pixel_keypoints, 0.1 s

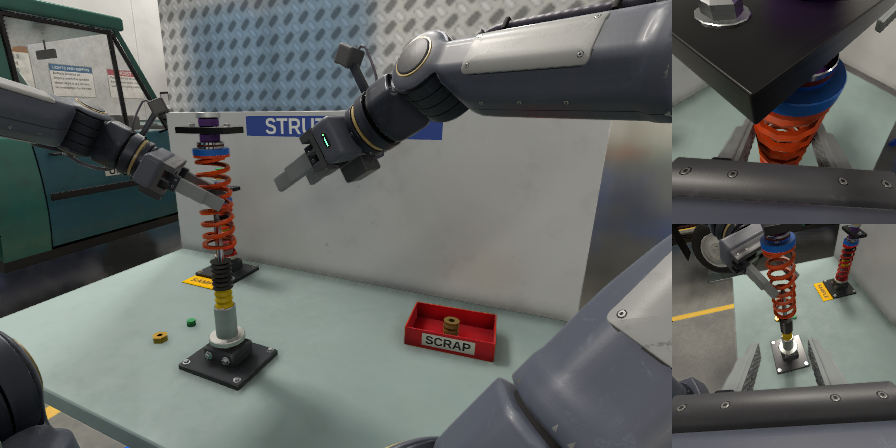R -49 -63 543, -67 37 64, 60 -22 77, 52. L -201 -43 671, 83 46 30, 20 26 -94, 57. Base. Camera 455, -1 -96 -27

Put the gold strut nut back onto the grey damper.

R526360500 L312422507379481514383468499
